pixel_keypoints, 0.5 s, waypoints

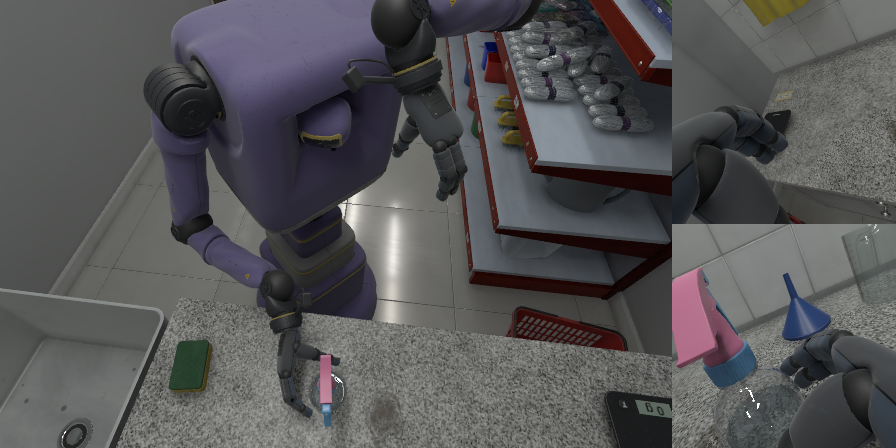R -31 302 671, 76 64 7, -53 68 -50, 83, tips 17 -11 104, 26 92 107, 7 92 107. L 127 -82 530, 1 59 81, -61 -63 48, 83, tips 17 11 104, 26 -92 107, 7 -92 107. Camera 774, -1 -59 -80

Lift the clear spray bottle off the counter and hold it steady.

R443689501506712501476786501t500500500i500500500m500500500 L602312500
